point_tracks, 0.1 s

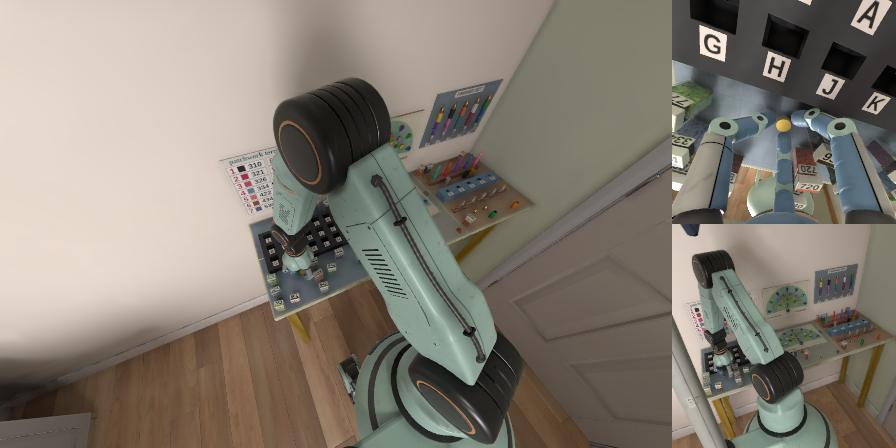R -116 161 768, 0 59 81, 97 -18 13, 22, tips 0 -19 146, 16 9 146, -16 10 146. Base. Camera 1532, 0 -59 -81
0: (296.4, 252.9, 0.671)
1: (295.2, 271.1, 0.765)
2: (307.2, 268.6, 0.771)
3: (0.000, -0.019, 0.146)
4: (0.016, 0.009, 0.146)
5: (-0.016, 0.010, 0.146)
base: (0.000, 0.000, 0.000)

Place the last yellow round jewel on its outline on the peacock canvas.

0: (296.6, 253.6, 0.674)
1: (295.1, 271.6, 0.768)
2: (307.7, 269.0, 0.774)
3: (0.000, -0.020, 0.147)
4: (0.017, 0.010, 0.147)
5: (-0.017, 0.010, 0.146)
